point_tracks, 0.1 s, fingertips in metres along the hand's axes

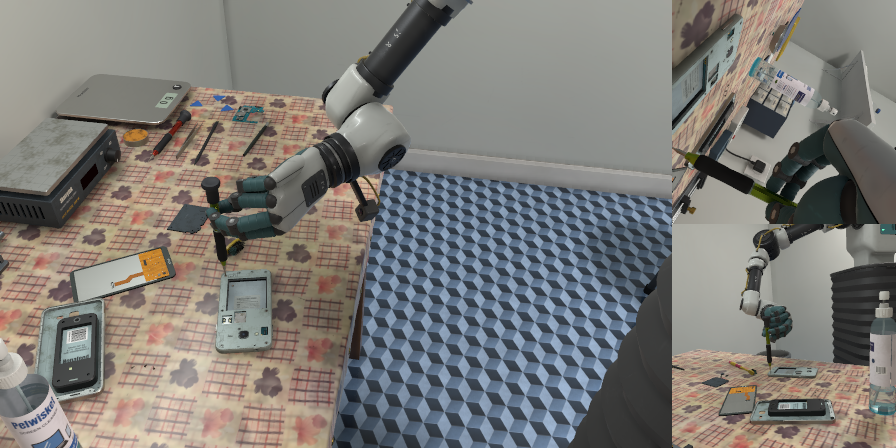R -143 -13 722, -98 9 16, -7 63 -77, 4, tips 15 37 124, 24 57 125, 6 57 125, -10 37 58, -21 40 53. Camera 577, 1 -76 -65
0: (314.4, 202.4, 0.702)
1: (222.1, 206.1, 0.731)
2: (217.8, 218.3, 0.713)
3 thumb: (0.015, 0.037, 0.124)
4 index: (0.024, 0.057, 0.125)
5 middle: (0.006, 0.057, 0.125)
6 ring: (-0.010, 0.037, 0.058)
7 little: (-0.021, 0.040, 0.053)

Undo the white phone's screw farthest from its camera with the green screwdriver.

0: (314.7, 191.3, 0.721)
1: (221.3, 208.1, 0.733)
2: (220.8, 218.1, 0.718)
3 thumb: (0.018, 0.064, 0.112)
4 index: (0.021, 0.044, 0.120)
5 middle: (0.005, 0.042, 0.117)
7 little: (-0.021, 0.041, 0.053)
